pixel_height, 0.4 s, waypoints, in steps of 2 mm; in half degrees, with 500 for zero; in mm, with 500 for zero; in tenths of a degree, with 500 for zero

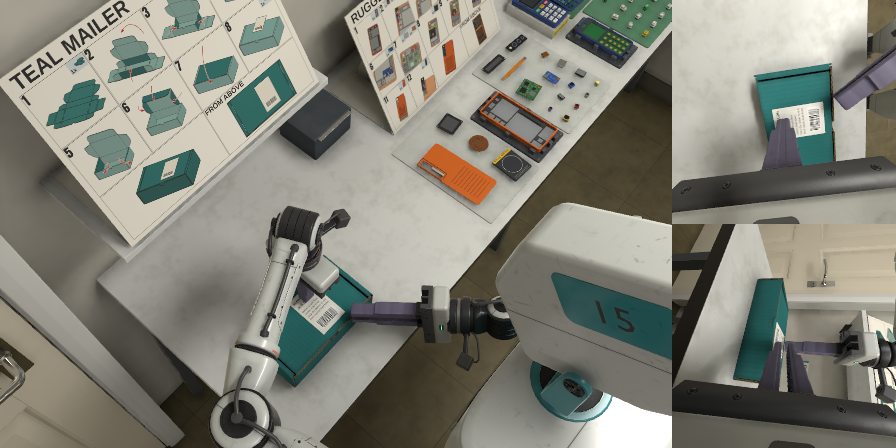R 41 1196 461, -98 18 11, -16 -98 15, 10. L -56 1199 501, 1 100 0, 74 0 -67, 0. Base. Camera 2100, 0 88 48, 100 0 0

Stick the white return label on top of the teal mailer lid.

R358312452500500500500 L315305442500500500500 B500500500
